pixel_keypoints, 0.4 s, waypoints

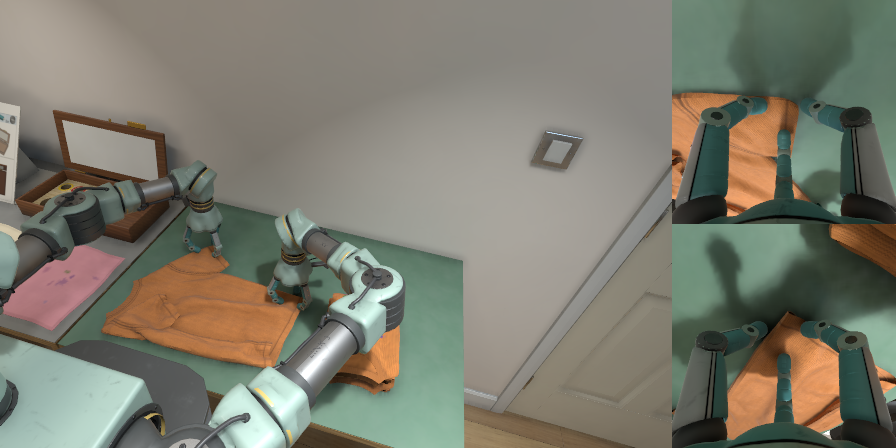R -114 193 1010, -9 77 63, -25 60 -76, 44, tips 0 -30 147, 26 15 147, -26 15 147. L -370 68 1125, -10 77 63, 25 -60 76, 44, tips 0 30 147, 26 -15 147, -26 -15 147. Base. Camera 819, 10 -77 -63

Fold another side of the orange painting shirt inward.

R457564505460596507451626502t500500500i500500500m500500500 L368488504377527500368545506t500500500i499501500m501501500 B500500500
